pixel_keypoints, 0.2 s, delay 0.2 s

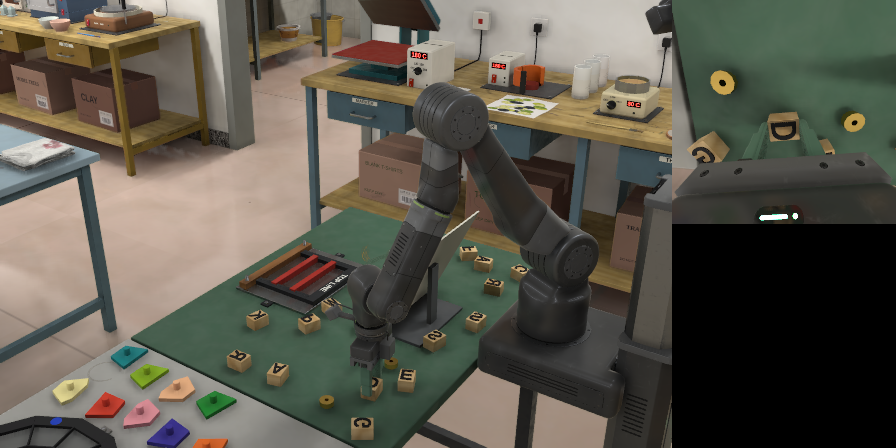R 73 324 1619, 3 90 43, 42 -40 81, 41. Base. Camera 1024, -2 -90 -43

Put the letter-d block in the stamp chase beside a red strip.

R533640493529726496539706490 B500500500
